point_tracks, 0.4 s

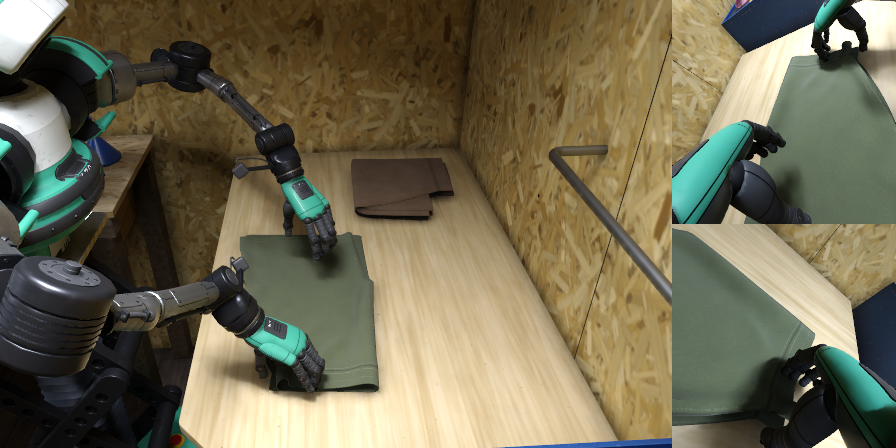R -86 261 983, -2 84 54, 100 4 -2, 69, tips 15 6 124, 21 90 125, 4 90 125, -13 89 121, -28 91 109. L -69 38 1183, -3 81 59, -67 -45 59, 85, tips 15 3 125, 21 -97 126, 4 -97 126, -12 -97 122, -28 -98 106. Base. Camera 773, -2 -84 -54
0: (284.0, 321.0, 0.917)
1: (260.7, 370.9, 0.983)
2: (311.3, 373.0, 0.982)
3: (0.015, 0.006, 0.124)
4: (0.021, 0.090, 0.125)
5: (0.004, 0.090, 0.125)
6: (-0.013, 0.089, 0.121)
7: (-0.028, 0.091, 0.109)
10: (301.6, 193.5, 1.112)
11: (286.6, 229.8, 1.214)
12: (318.6, 253.3, 1.152)
13: (0.015, 0.003, 0.125)
14: (0.021, -0.097, 0.126)
15: (0.004, -0.097, 0.126)
16: (-0.012, -0.097, 0.122)
17: (-0.028, -0.098, 0.106)
base: (0.000, 0.000, 0.000)

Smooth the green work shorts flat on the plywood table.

0: (280.6, 321.8, 0.918)
1: (254.4, 371.4, 0.984)
2: (310.4, 373.9, 0.982)
3: (0.015, 0.001, 0.124)
4: (0.021, 0.094, 0.125)
5: (0.004, 0.094, 0.125)
6: (-0.013, 0.092, 0.121)
7: (-0.028, 0.094, 0.107)
10: (301.6, 193.5, 1.112)
11: (286.4, 229.7, 1.213)
12: (318.6, 253.3, 1.152)
13: (0.015, 0.004, 0.125)
15: (0.004, -0.098, 0.126)
17: (-0.027, -0.098, 0.106)
